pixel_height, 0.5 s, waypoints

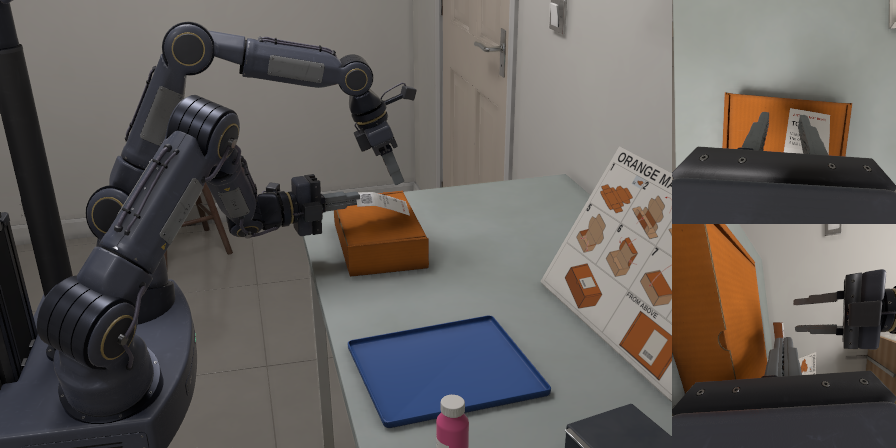R -1 613 1458, 95 3 31, 3 -100 1, 0. L 87 581 1501, 33 94 4, 12 0 -99, 39. Base. Camera 733, -2 42 91, 100 6 0

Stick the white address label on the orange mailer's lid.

R349205104499495505499 L396187127500500499500 B500500500
